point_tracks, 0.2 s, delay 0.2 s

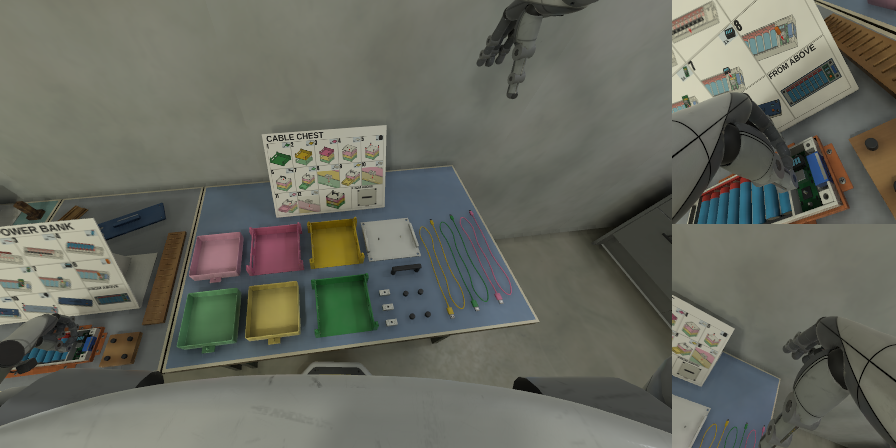R 301 -281 474, 0 57 82, 1 -82 57, 104, tips 9 -10 133, 25 112 135, 6 113 135, -11 113 131. L -715 309 691, 0 57 82, 25 80 -55, 0, tips 18 -43 122, 20 -57 124, 7 -47 80, -11 -43 71. Base. Camera 785, 0 -57 -82
0: (538.5, -13.3, 0.375)
1: (508.6, 89.8, 0.439)
2: (485.4, 57.6, 0.509)
3: (0.009, -0.010, 0.133)
4: (0.025, 0.112, 0.135)
5: (0.006, 0.113, 0.135)
6: (-0.011, 0.113, 0.131)
10: (28.9, 326.2, 0.593)
11: (71.6, 340.3, 0.686)
12: (73.9, 332.7, 0.697)
13: (0.018, -0.043, 0.122)
14: (0.020, -0.057, 0.124)
15: (0.007, -0.047, 0.080)
16: (-0.011, -0.043, 0.071)
base: (0.000, 0.000, 0.000)

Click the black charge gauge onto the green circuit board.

0: (538.6, -13.2, 0.376)
1: (508.7, 89.8, 0.439)
2: (485.4, 57.6, 0.509)
5: (0.007, 0.113, 0.135)
10: (35.2, 327.8, 0.605)
11: (76.3, 341.4, 0.698)
12: (78.5, 333.8, 0.709)
13: (0.019, -0.048, 0.122)
14: (0.020, -0.053, 0.122)
15: (0.007, -0.047, 0.076)
16: (-0.011, -0.043, 0.068)
